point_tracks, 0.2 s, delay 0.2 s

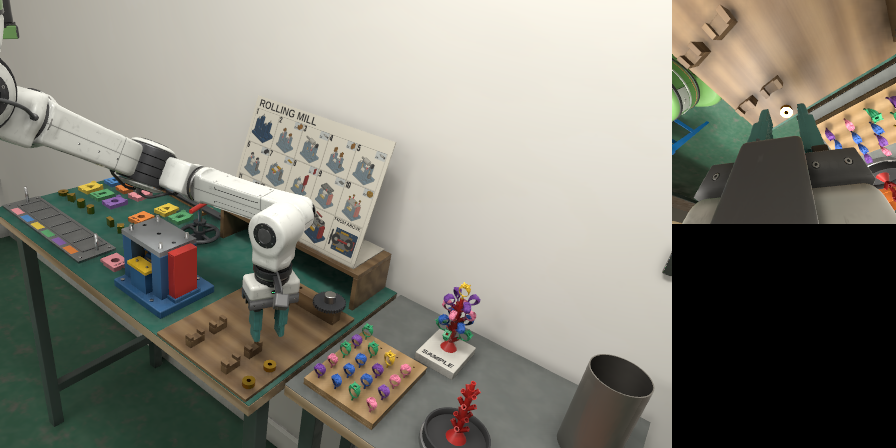R -132 204 1011, -13 88 46, 89 -11 45, 38. Base. Camera 741, 12 -88 -46
0: (270.9, 277.2, 0.956)
1: (252.0, 332.1, 0.998)
2: (280.4, 326.3, 1.024)
base: (0.000, 0.000, 0.000)

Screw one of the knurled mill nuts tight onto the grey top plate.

0: (275.7, 295.8, 0.944)
1: (257.0, 351.3, 0.985)
2: (285.0, 343.7, 1.013)
